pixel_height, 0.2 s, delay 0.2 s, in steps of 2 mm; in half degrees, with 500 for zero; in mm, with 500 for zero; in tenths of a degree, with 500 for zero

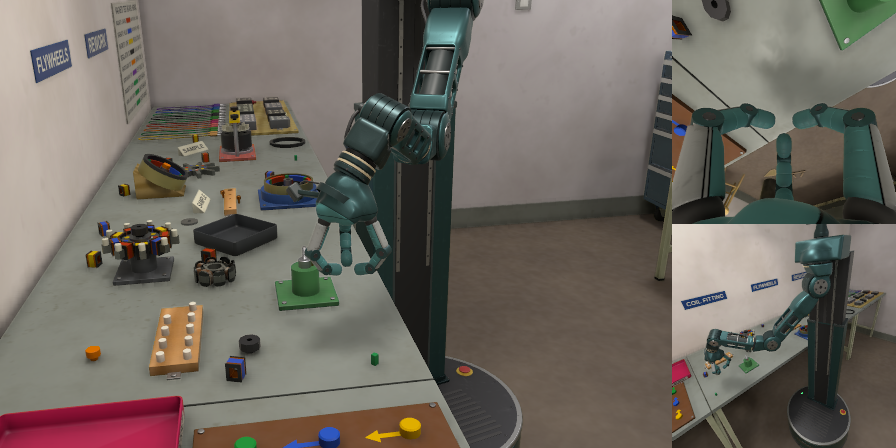R 10 417 927, 0 100 1, 85 0 53, 24, tips 0 -20 136, 17 10 136, -18 10 137. Base. Camera 1321, -1 34 94, 100 2 0

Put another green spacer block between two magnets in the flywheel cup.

R346270452500500500501t500500500i500500500m500500501 B546501529
